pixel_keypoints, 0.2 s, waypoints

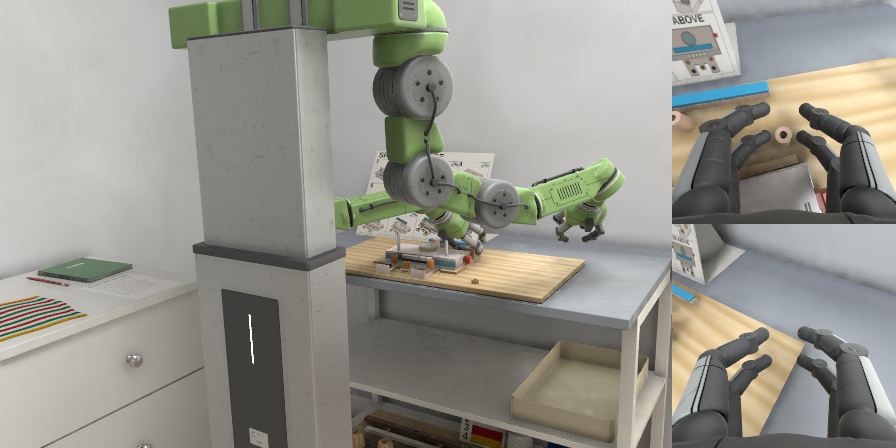R 603 19 1633, 10 46 88, 99 -2 -10, 31, tips 18 -24 147, 18 23 147, -18 23 146, -18 -23 147. L 368 55 1749, 62 50 61, 64 13 -76, 31, tips 19 24 147, 18 -24 147, -18 -23 146, -18 24 147. Base. Camera 485, -5 -98 -21

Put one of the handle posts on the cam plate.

R747476500728510500744510500t500500500i500500500m500500500r500500500 L612498500643534499626528502t500500500i500500500m500499501r500500500 B500500500
